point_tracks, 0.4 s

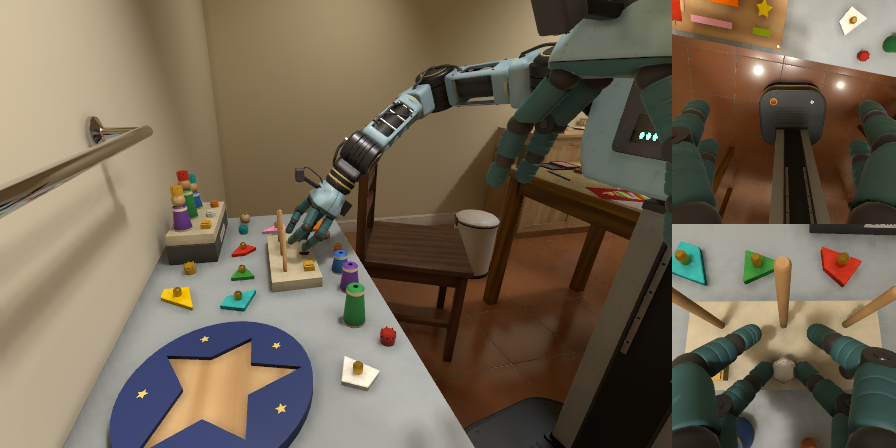R -79 28 712, -60 78 18, -23 -39 89, 34, tips 19 -25 131, 19 26 131, -19 16 133, -19 -17 133. L 188 -25 248, -2 92 39, -39 -37 84, 112, tips 19 66 131, 19 -66 131, -19 -66 131, -19 66 131. Base. Camera 368, 2 -92 -39
0: (331.3, 191.4, 0.689)
1: (299.8, 241.6, 0.687)
2: (296.4, 230.8, 0.736)
3: (0.019, -0.025, 0.131)
4: (0.019, 0.026, 0.131)
5: (-0.019, 0.016, 0.133)
6: (-0.019, -0.017, 0.133)
10: (646.9, 0.8, 0.201)
11: (511.4, 169.9, 0.304)
12: (702.0, 222.0, 0.193)
13: (0.019, 0.066, 0.131)
14: (0.019, -0.066, 0.131)
15: (-0.019, -0.066, 0.131)
16: (-0.019, 0.066, 0.131)
base: (0.000, 0.000, 0.000)

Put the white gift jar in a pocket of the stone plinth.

0: (331.6, 194.5, 0.691)
1: (300.2, 244.5, 0.689)
2: (296.8, 233.6, 0.738)
3: (0.019, -0.026, 0.131)
5: (-0.019, 0.012, 0.132)
6: (-0.019, -0.013, 0.132)
10: (646.5, 0.9, 0.201)
11: (511.4, 169.9, 0.304)
12: (702.0, 221.8, 0.193)
